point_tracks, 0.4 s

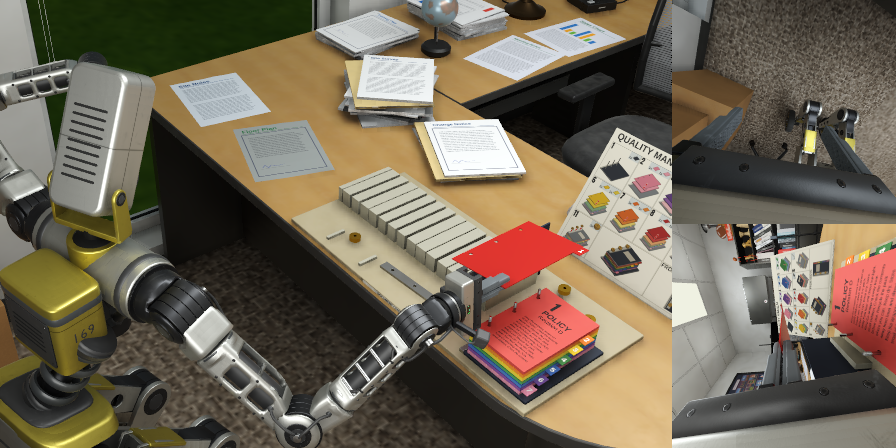R 304 106 1596, 80 -34 50, 6 87 49, 1. L -528 -165 1989, -2 81 59, 76 39 -51, 110. Base. Camera 1972, 2 -81 -59
0: (452.6, 305.6, 1.537)
1: (500.6, 275.9, 1.591)
2: (500.3, 285.4, 1.601)
10: (97.6, 104.8, 1.918)
11: (123.0, 161.4, 1.956)
12: (87.4, 141.4, 2.022)
base: (0.000, 0.000, 0.000)

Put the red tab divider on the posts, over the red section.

0: (469.2, 351.9, 1.531)
1: (517.3, 320.7, 1.585)
2: (515.6, 328.9, 1.597)
10: (97.7, 104.8, 1.918)
11: (123.0, 161.4, 1.956)
12: (87.5, 141.4, 2.022)
